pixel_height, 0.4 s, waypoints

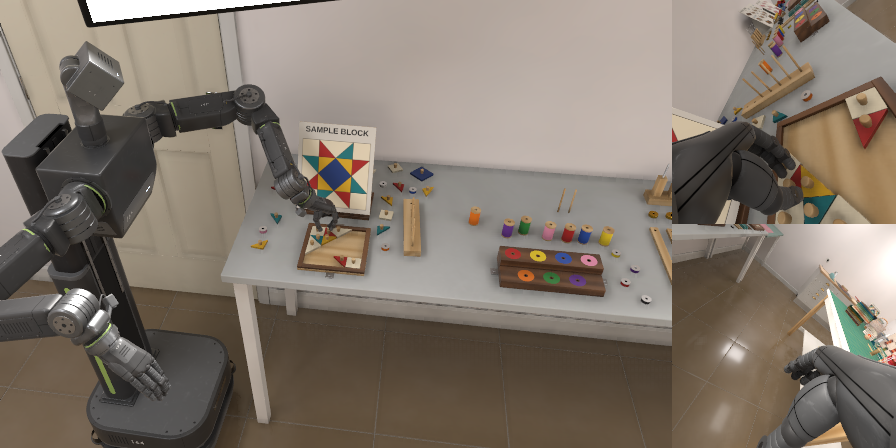R -389 981 677, 0 100 0, 93 0 -35, 81, tips 13 -10 103, 18 89 104, 3 90 105, -11 90 102, -24 88 86. L -42 1139 1323, 0 100 0, -94 0 -33, 17, tips 13 -24 105, 20 -54 105, 5 -54 106, -8 -34 55, -18 -33 50. Base. Camera 1200, -1 65 76, 100 1 0

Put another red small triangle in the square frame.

R144379220500500500500t500500500 L288195099500514499501t500500500i500499500m500500500r500500500l500500500 B500500500
